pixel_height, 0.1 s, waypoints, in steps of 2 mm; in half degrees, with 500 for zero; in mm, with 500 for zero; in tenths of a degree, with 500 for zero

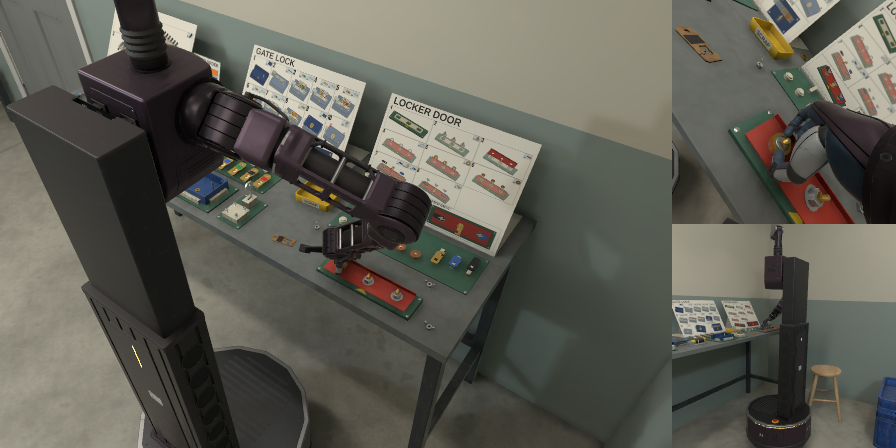R 18 981 898, -1 100 0, 27 0 96, 14, tips 15 21 90, 14 57 92, 5 38 53, -8 35 47, -18 34 43. Base. Camera 1803, 0 68 73, 100 0 0

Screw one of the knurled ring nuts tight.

R341265411500539500486t500510497i501490496m500500500r500500500l500500500 B501499500
